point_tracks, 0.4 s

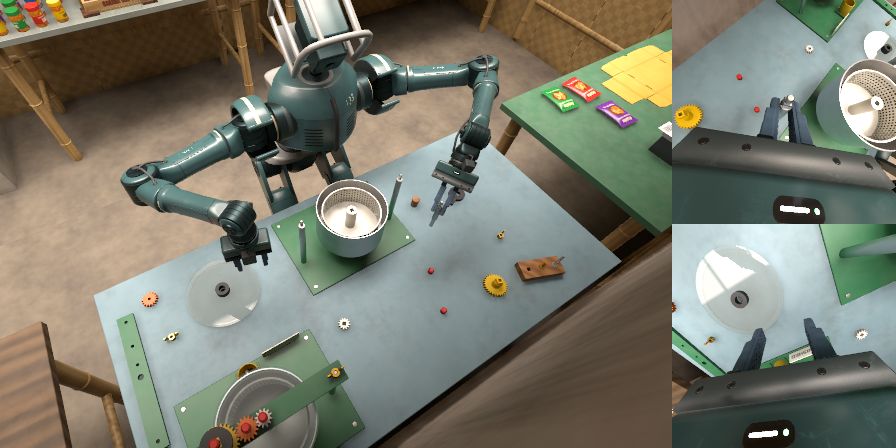R -217 102 969, -4 55 83, 96 -21 18, 54. L 279 -40 1016, -39 89 25, -86 -44 24, 14. Base. Camera 1061, 5 -55 -84
0: (243.9, 238.5, 0.869)
1: (236.9, 265.6, 0.962)
2: (265.7, 259.1, 0.976)
10: (458.3, 167.4, 0.986)
11: (431.9, 205.5, 1.020)
12: (443.5, 210.9, 1.011)
base: (0.000, 0.000, 0.000)

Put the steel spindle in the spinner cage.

0: (206.4, 247.9, 0.894)
1: (202.7, 272.5, 0.988)
2: (231.3, 267.9, 1.000)
10: (424.7, 155.0, 0.959)
11: (394.6, 191.0, 0.998)
12: (400.4, 195.3, 0.991)
